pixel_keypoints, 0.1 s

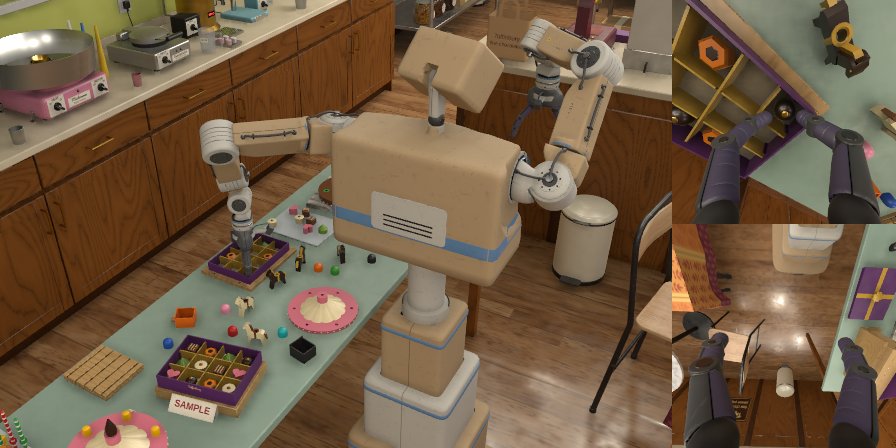R 548 -232 1969, 3 85 53, -85 -26 45, 126, tips 0 -74 146, 0 74 147. L -261 130 2155, 2 84 54, 24 52 -82, 28, tips 0 23 146, 0 -22 147. Base. Camera 1298, -3 -84 -54

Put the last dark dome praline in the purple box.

R707308500728378500675362500 L407514500412572498410557502t500503500i500498500 B500500500
